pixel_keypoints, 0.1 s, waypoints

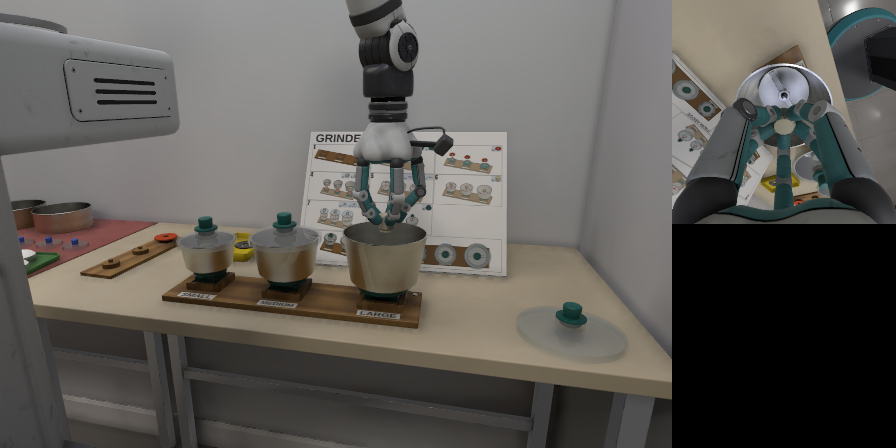R 83 -15 705, 2 96 27, -99 -1 11, 21, tips 0 -18 145, 17 -5 146, 11 15 146, -11 15 146, -18 -6 146. Base. Camera 346, -1 -96 -27

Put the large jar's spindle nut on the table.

R565340463572457466555457463t500519489i473509481m482479482r519478481l528507480 B500500500
